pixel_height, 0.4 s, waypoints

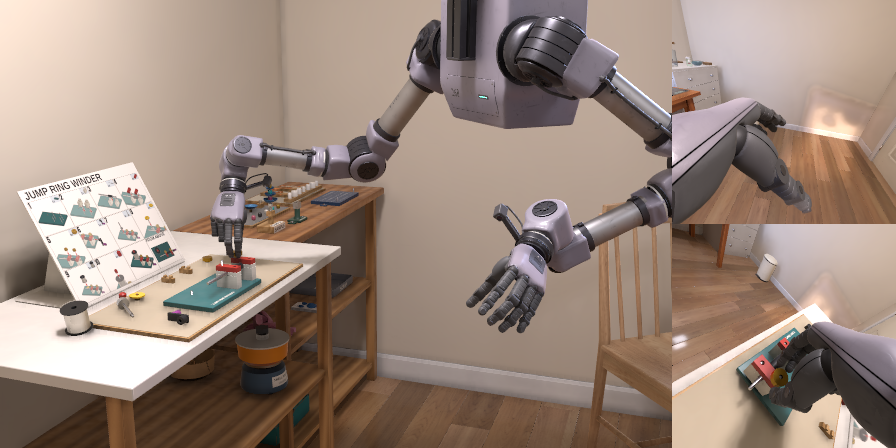R -247 523 1894, 0 100 1, -7 1 -100, 31, tips 15 24 124, 23 70 125, 5 70 125, -11 40 66, -27 38 59. L 230 454 1266, -71 69 -17, -7 17 98, 96, tips 15 12 123, 26 -105 124, 5 -106 125, -16 -106 122, -40 -102 103. Base. Camera 619, 0 24 97, 100 2 0

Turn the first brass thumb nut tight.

R236249094499417499501t500499500i500500500r500501500l500500500 L480306164 B500500500
